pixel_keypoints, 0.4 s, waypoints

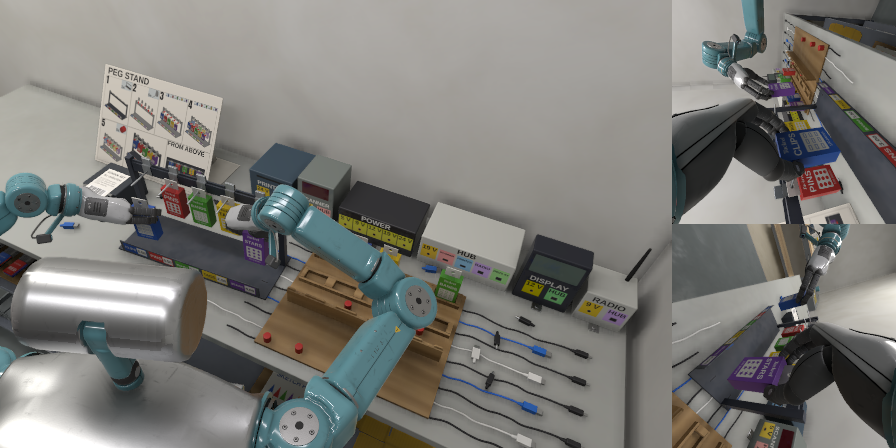R -177 21 1016, 8 32 94, -94 -30 18, 48, tips 15 15 124, 21 78 125, 4 78 125. L -431 -21 1046, 26 2 96, -95 -14 26, 48, tips 15 -15 124, 21 -77 125, 4 -79 125. Base. Camera 948, 5 -71 -70

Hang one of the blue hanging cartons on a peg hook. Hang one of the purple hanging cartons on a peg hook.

R387490534416519533395508530t500508499i500495499m500497500 L246462576280464565297471566t500492499i501505499m500504499
